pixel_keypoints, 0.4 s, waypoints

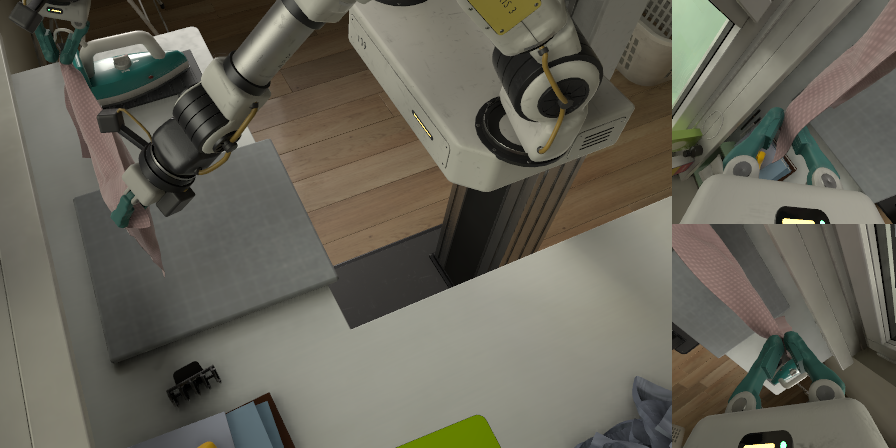R -372 -231 833, -28 65 70, -95 -9 -30, 1. L -268 -12 794, -65 55 52, 42 -31 86, 1. Camera 956, 1 -57 -82

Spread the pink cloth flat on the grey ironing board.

R206149536214264532201263532 L288387452263481467251485474
